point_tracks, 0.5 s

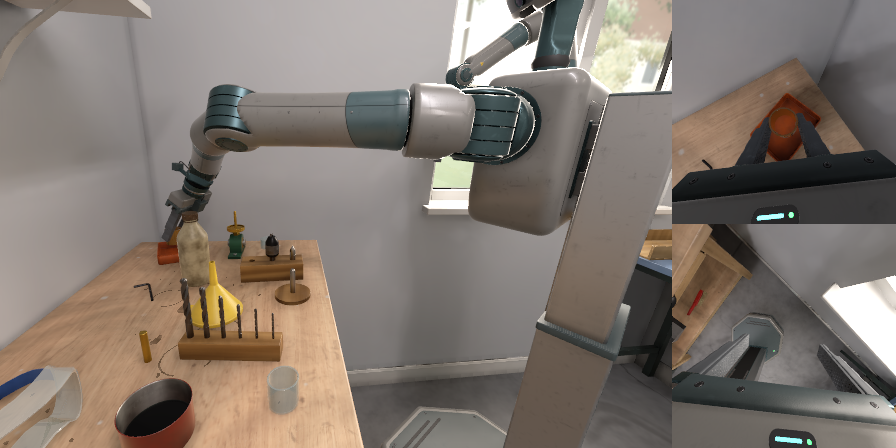R 392 -232 1052, -4 95 30, 74 -18 65, 128. L -508 30 940, -55 75 38, 25 -28 93, 47. Base. Camera 407, 4 -95 -30
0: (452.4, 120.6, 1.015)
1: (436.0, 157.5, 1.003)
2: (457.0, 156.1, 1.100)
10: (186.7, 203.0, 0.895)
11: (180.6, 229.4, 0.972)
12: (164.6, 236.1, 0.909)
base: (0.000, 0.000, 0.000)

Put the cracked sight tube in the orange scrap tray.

0: (452.4, 120.7, 1.015)
1: (436.0, 157.5, 1.004)
2: (457.0, 156.1, 1.100)
10: (187.7, 211.9, 0.903)
11: (181.1, 237.7, 0.977)
12: (166.5, 244.3, 0.919)
